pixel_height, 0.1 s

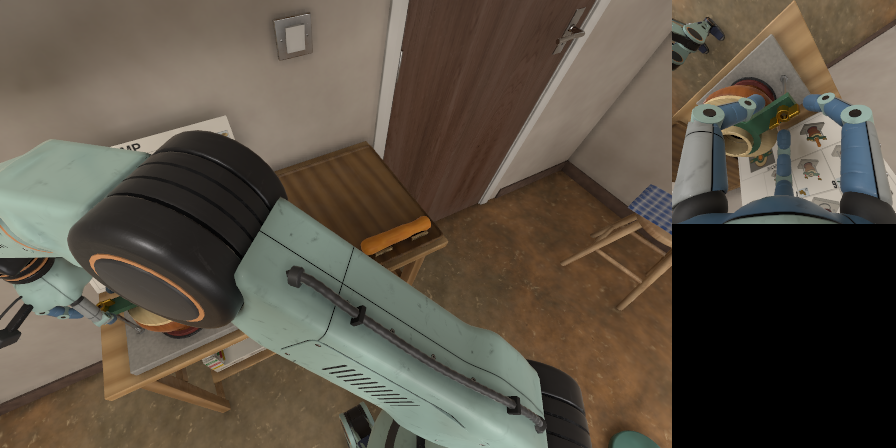R -415 533 203, 0 100 0, -77 0 64, 50, tips 0 -33 146, 29 17 146, -28 16 146. Base. Camera 706, 0 82 58, 100 0 0

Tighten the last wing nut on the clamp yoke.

R098305173500442500501t500500500i501500500m500500500 B500500500
